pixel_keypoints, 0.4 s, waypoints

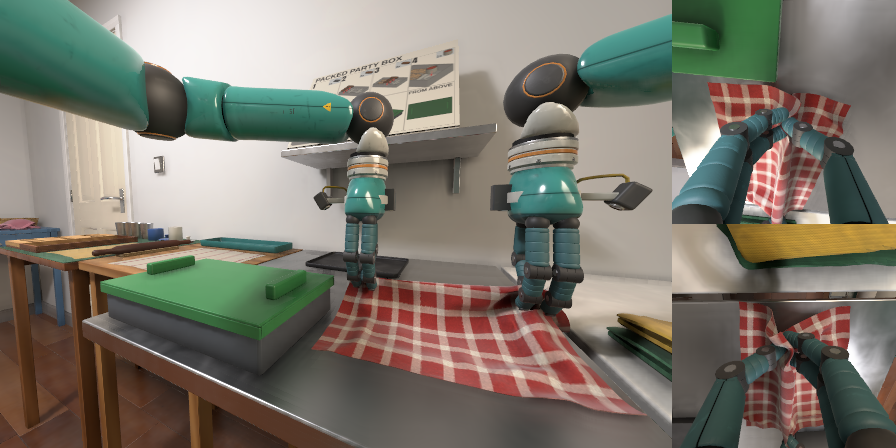R 233 86 263, -1 100 3, -37 3 -93, 0, tips 0 -6 146, 12 6 148, -12 3 147. L 43 81 339, -2 100 4, 37 -3 93, 0, tips 0 6 145, 12 -3 146, -12 -2 147. Base. Head 24 4. Camera 158, 0 -100 -7

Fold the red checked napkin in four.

R740354276728543288741548270t500526484i500477488m500480489 L527385329528524343523528318t500475485i500519489m500522488 B500500500
